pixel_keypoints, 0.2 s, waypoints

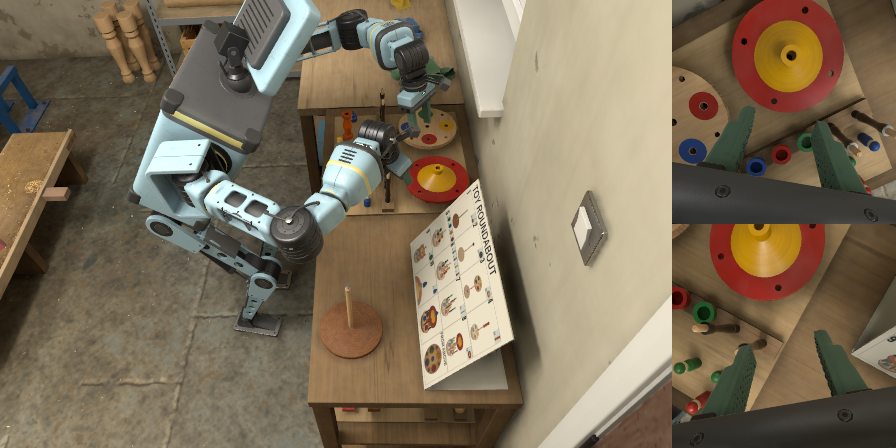R 172 -132 1378, 36 35 86, 64 58 -50, 54. L 240 -281 1453, 23 71 66, -64 62 -45, 52. Base. Camera 1190, -6 -62 -78

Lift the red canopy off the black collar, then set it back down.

R550396505553415504572437505 L589317506586382507599361507 B500500500
